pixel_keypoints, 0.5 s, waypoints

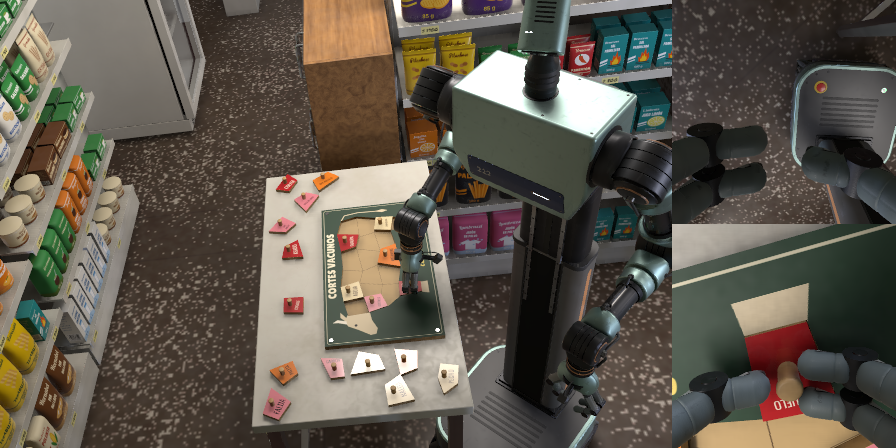R 212 170 1971, 8 73 68, -18 68 -71, 14, tips 0 -16 129, 12 15 130, -12 15 130. L 537 407 1600, 12 70 70, -73 -41 54, 18, tips 0 18 129, 12 -17 131, -12 -17 131. Base. Camera 2375, -12 -70 -70

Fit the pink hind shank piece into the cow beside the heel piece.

R567542479568579482567595478t500498500i500502500m500502500 L740722500725758501742773499t500500500i500500500m500500500
